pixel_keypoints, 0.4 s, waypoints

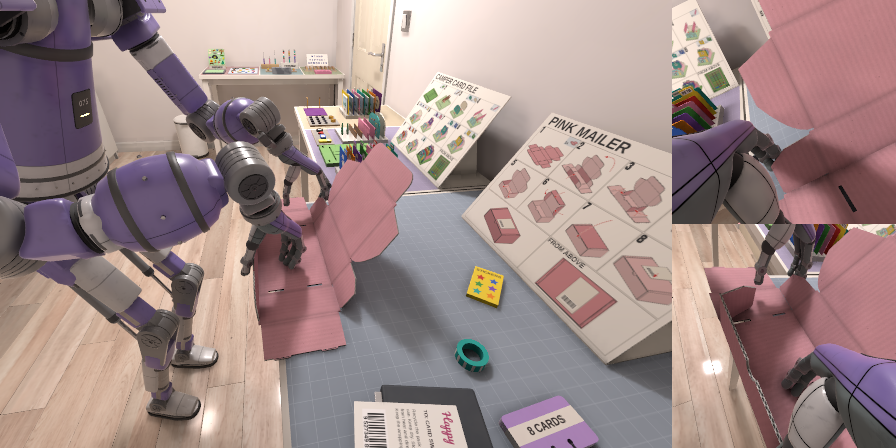R -133 75 600, -30 87 40, 61 -15 78, 77, tips 16 -1 124, 21 92 125, 5 90 124, -12 88 122. L -78 -60 786, -6 92 39, -96 5 -28, 78, tips 15 0 125, 21 -93 125, 4 -93 125, -13 -94 121. Base. Camera 1214, 3 -83 -56

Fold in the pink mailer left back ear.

R445483512407574500448556509t499501500i500502500m499501501r500500500 L447398474431472481468467476t500500500i500500499m500500500r500500500 B500500500
